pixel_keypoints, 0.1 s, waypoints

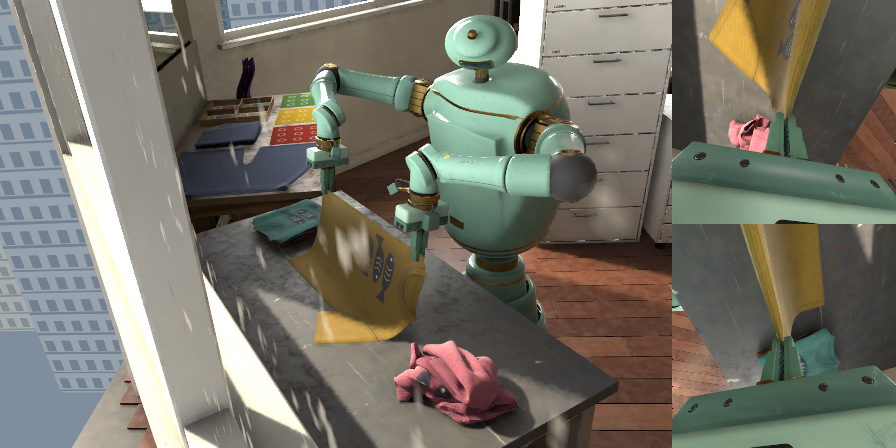R -26 -99 1656, -4 91 41, -88 16 -44, 4. L 183 68 1302, -3 91 41, 88 -16 44, 4. Base. Camera 1676, -8 -88 -47

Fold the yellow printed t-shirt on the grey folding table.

R490377495495436497486438495 L584459493584532494579533496 B500500500
